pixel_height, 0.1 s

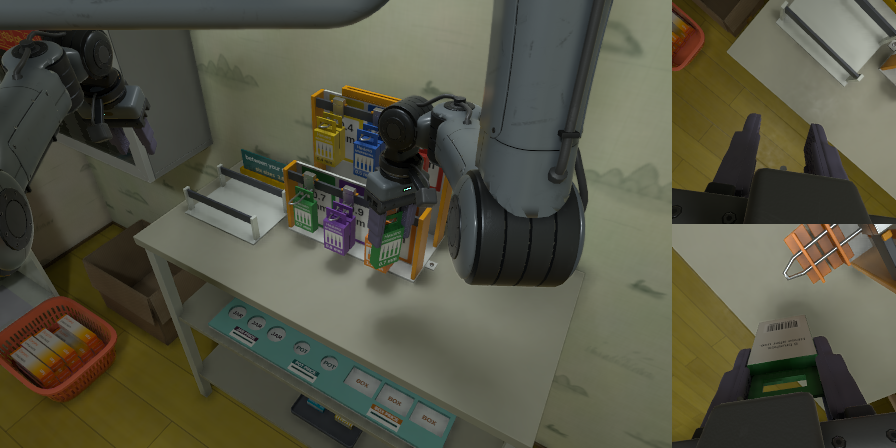R 89 541 606, -7 100 -7, 86 9 51, 51. L -365 432 729, 1 94 34, 100 0 -2, 40. Base. Camera 753, -1 65 76, 100 1 0

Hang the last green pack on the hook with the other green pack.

R360230210499533498499 L136144322 B500500500
